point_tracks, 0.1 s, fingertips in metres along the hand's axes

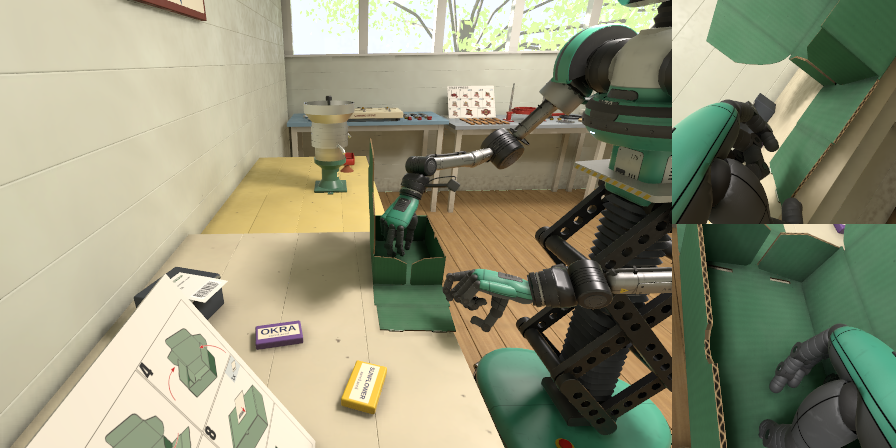R 173 66 988, 5 89 45, -65 37 -66, 30, tips 15 22 125, 23 59 123, 7 74 123, -10 40 66, -21 39 60. L 235 171 728, -57 74 36, 72 66 -21, 29, tips 16 -17 107, 16 -78 108, 6 -43 74, -10 -40 66, -22 -39 59. Base. Camera 470, -1 -92 -40
0: (402.6, 206.5, 0.935)
1: (406.2, 244.5, 1.005)
2: (396.0, 252.5, 0.972)
3 thumb: (0.015, 0.022, 0.125)
4 index: (0.023, 0.059, 0.123)
5 middle: (0.007, 0.074, 0.123)
6 ring: (-0.010, 0.040, 0.066)
7 little: (-0.021, 0.039, 0.060)
10: (503.0, 268.4, 0.685)
11: (467.4, 320.9, 0.723)
12: (447.4, 302.7, 0.733)
13 thumb: (0.016, -0.017, 0.107)
14 index: (0.016, -0.078, 0.108)
15 middle: (0.006, -0.043, 0.074)
16 ring: (-0.010, -0.040, 0.066)
17 little: (-0.022, -0.039, 0.059)
base: (0.000, 0.000, 0.000)

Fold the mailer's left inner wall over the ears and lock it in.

0: (401.9, 212.6, 0.946)
1: (407.8, 248.2, 1.021)
2: (396.2, 258.1, 0.984)
3 thumb: (0.015, 0.021, 0.125)
4 index: (0.024, 0.072, 0.126)
5 middle: (0.006, 0.074, 0.128)
6 ring: (-0.010, 0.041, 0.065)
10: (493.5, 280.0, 0.695)
11: (458.8, 331.3, 0.732)
12: (439.1, 313.2, 0.743)
13 thumb: (0.016, -0.016, 0.107)
14 index: (0.015, -0.078, 0.108)
15 middle: (0.006, -0.043, 0.075)
